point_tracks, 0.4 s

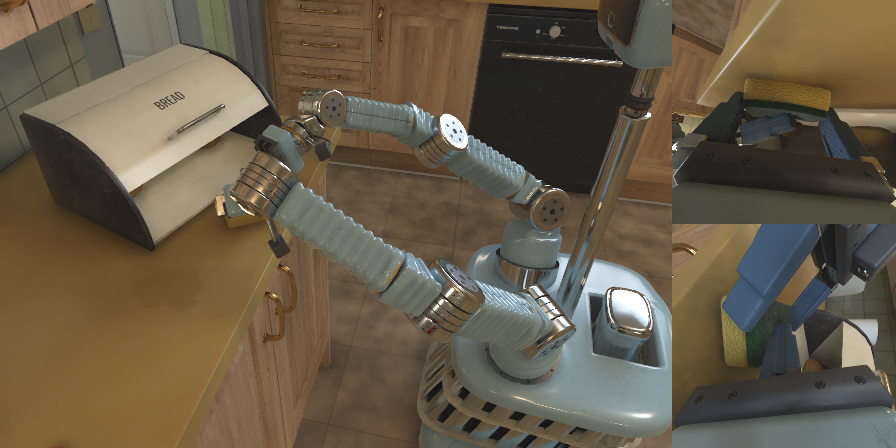R -161 -57 962, -61 73 -31, -25 -55 -80, 0. L -148 -37 948, -22 6 97, -95 20 -23, 94. Camera 1505, -1 -78 -62
0: (287.1, 144.6, 0.999)
1: (246.2, 194.4, 0.970)
2: (241.8, 187.7, 0.954)
10: (256.0, 194.0, 0.832)
11: (217.8, 208.0, 0.935)
12: (282.2, 195.6, 0.961)

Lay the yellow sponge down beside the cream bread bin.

0: (286.8, 145.6, 0.999)
1: (246.1, 195.5, 0.971)
2: (241.7, 188.9, 0.955)
10: (260.1, 191.4, 0.796)
11: (220.0, 206.2, 0.900)
12: (286.7, 193.4, 0.926)
